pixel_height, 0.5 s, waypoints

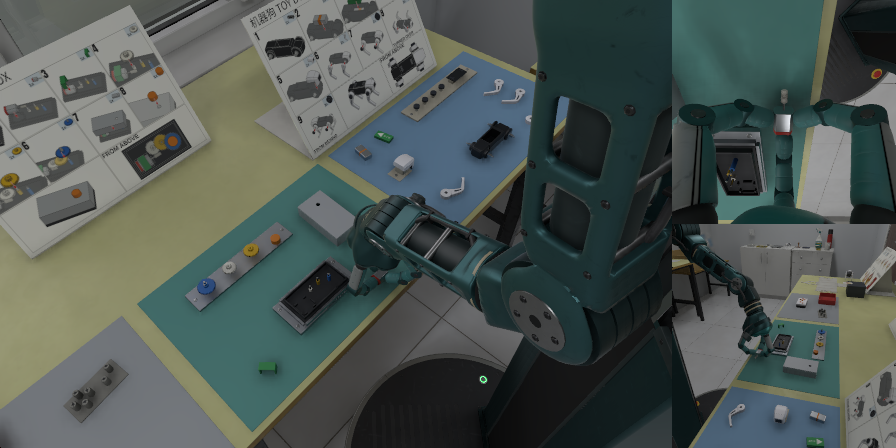R 25 733 446, 0 100 0, 28 0 -96, 21, tips 0 -20 136, 17 10 136, -14 8 135. Base. Camera 745, -5 79 61, 100 7 0

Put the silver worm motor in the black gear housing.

R317295035492501508485t500502498i496497498m502498499 B500500500
